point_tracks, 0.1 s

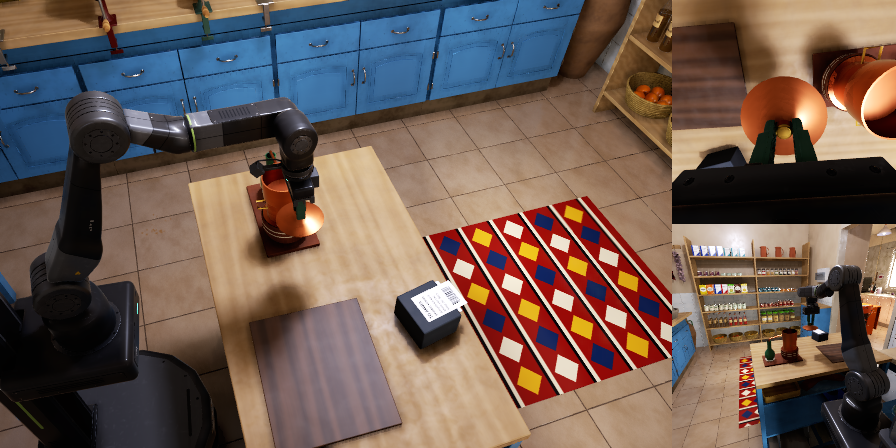R -85 -32 1296, -1 66 75, -29 -72 63, 19. Base. Camera 1212, 2 -66 -75
0: (296.5, 171.3, 1.206)
1: (300.5, 215.1, 1.283)
2: (296.4, 203.4, 1.308)
base: (0.000, 0.000, 0.000)

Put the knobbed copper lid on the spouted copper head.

0: (290.4, 149.9, 1.220)
1: (293.8, 191.5, 1.305)
2: (291.6, 185.6, 1.317)
